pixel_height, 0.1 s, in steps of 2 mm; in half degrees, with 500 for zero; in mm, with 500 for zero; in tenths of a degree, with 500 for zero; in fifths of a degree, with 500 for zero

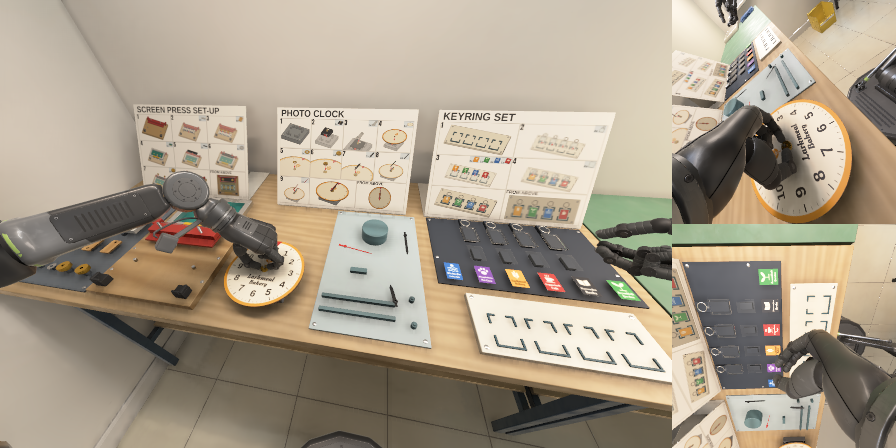R 443 285 255, -56 50 66, 33 87 -38, 10, tips 15 35 124, 23 59 125, 6 59 125, -10 41 66, -22 39 60. L -174 417 314, 3 100 0, -99 3 13, 4, tips 20 -33 107, 18 -59 108, 6 -45 64, -10 -43 56, -22 -42 51. Base. Head 10 32. Camera 1258, -2 67 74, 100 3 0

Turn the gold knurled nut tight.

R608240486500500500499t500500500i500500500m500500500r500500500l500500500 L266268420499555500496t499488494i502513493m500500501r500500499l500500500 B500500500 E500500
